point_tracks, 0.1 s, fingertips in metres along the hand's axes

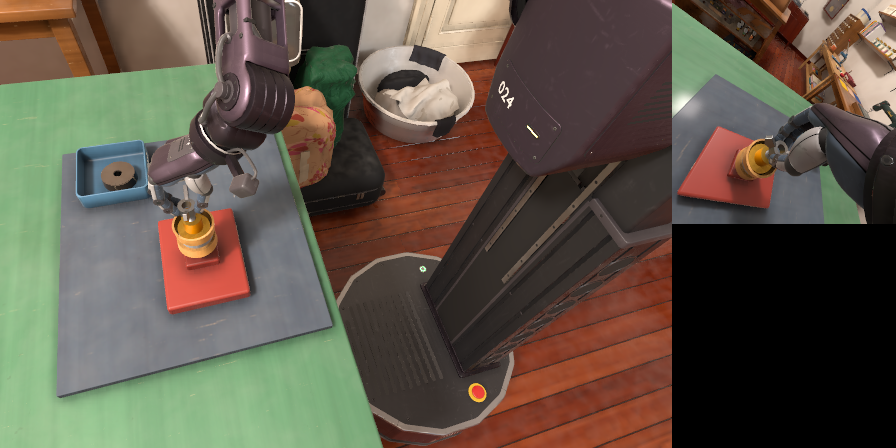R -196 -24 579, -10 55 83, -99 -4 -10, 15, tips 13 25 104, 20 52 105, 5 53 105, -9 36 47, -18 35 43. Base. Camera 653, 10 -55 -83
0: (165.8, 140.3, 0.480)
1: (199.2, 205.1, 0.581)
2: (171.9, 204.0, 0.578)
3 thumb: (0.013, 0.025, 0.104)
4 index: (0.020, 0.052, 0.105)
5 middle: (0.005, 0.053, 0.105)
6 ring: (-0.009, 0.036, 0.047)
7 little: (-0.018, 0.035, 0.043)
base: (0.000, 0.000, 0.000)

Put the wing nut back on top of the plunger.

0: (167.9, 143.2, 0.483)
1: (195.0, 206.9, 0.584)
2: (179.4, 206.2, 0.582)
3 thumb: (0.014, 0.040, 0.100)
4 index: (0.019, 0.046, 0.103)
5 middle: (0.005, 0.044, 0.101)
6 ring: (-0.009, 0.036, 0.046)
7 little: (-0.018, 0.034, 0.043)
